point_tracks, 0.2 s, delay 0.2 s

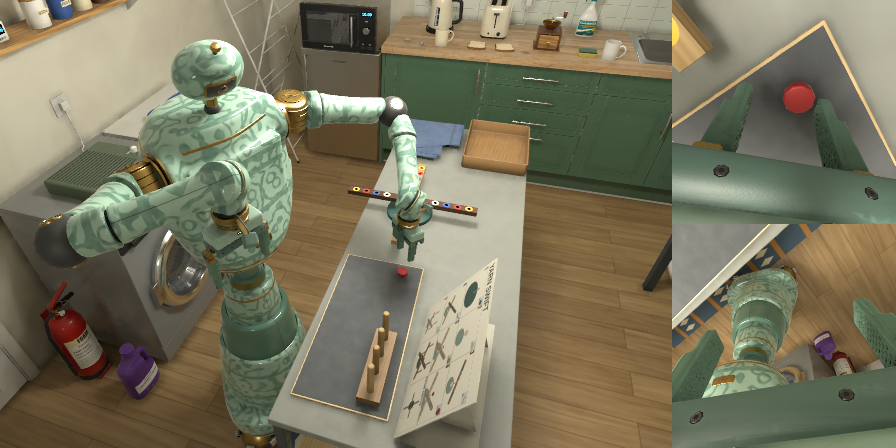R -193 85 965, 3 76 65, -69 49 -53, 110. L 221 87 1483, 3 75 66, 43 59 -68, 52. Base. Camera 1127, -3 -76 -65
0: (231.2, 219.8, 0.886)
1: (265.8, 248.0, 0.999)
2: (215.4, 281.8, 0.930)
10: (407.4, 222.0, 1.404)
11: (410.8, 257.7, 1.459)
12: (398.7, 243.4, 1.508)
base: (0.000, 0.000, 0.000)

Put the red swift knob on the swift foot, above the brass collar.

0: (231.2, 219.7, 0.886)
1: (265.8, 247.8, 0.999)
2: (215.4, 281.7, 0.930)
10: (405.9, 231.3, 1.399)
11: (410.6, 266.4, 1.454)
12: (396.6, 252.7, 1.501)
